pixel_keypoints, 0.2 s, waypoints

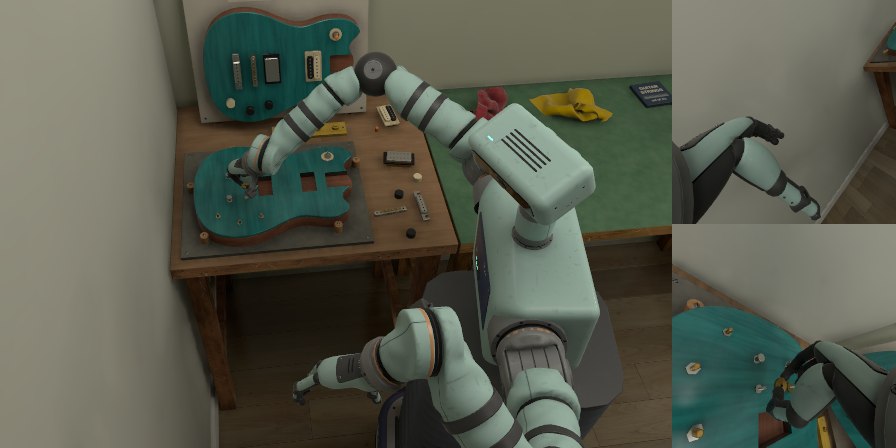R -221 -92 1568, 9 51 85, -83 -43 35, 5, tips 15 26 91, 15 49 92, 5 38 53. L 4 230 865, -2 64 77, 100 6 -3, 81, tips 13 10 103, 18 -89 104, 3 -90 105. Base. Camera 1223, 2 -65 -76

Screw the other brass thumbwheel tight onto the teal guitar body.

R400406510413452510408447508t500507497i501496498m500500500 L505689500540757500466750500
